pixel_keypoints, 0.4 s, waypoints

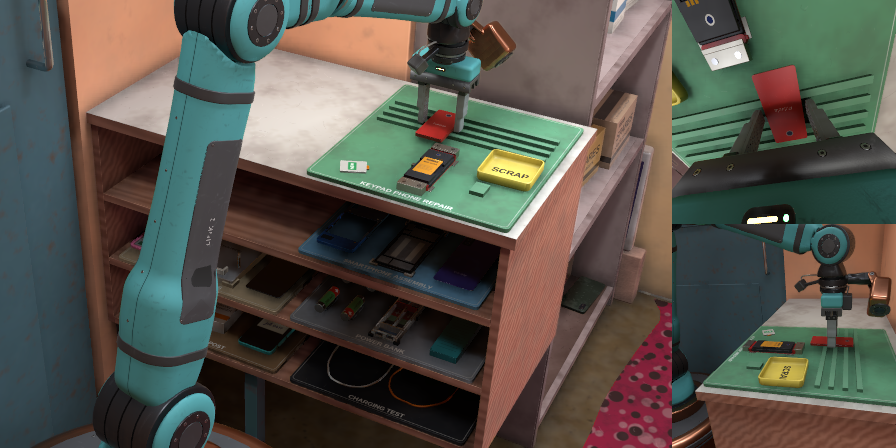R 185 -185 1980, -3 85 53, -88 -27 38, 58. Camera 1738, 4 -85 -53

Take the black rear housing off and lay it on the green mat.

R606282434618390437573366438
